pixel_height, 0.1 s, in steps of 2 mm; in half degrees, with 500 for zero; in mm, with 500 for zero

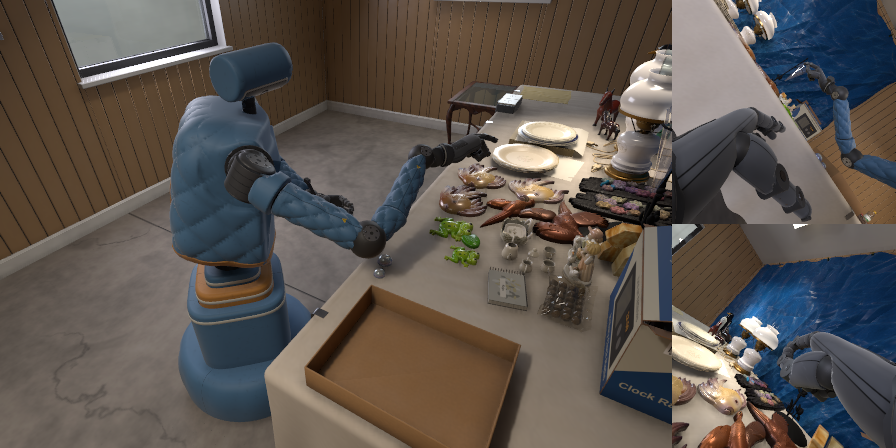R 421 521 1087, 72 65 23, 62 -76 20, 0, tips 36 80 95, 30 110 121, 6 40 65, -13 38 59. L -31 774 1229, -1 -17 -98, -100 9 -1, 96, tips 17 13 122, 29 -106 124, 6 -107 125, -18 -107 121. Camera 1455, -2 56 83, 100 3 0

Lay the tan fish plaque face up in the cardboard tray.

R481163458497500510500t499498498i500500500m500500499r500500500 L331203342500490499500
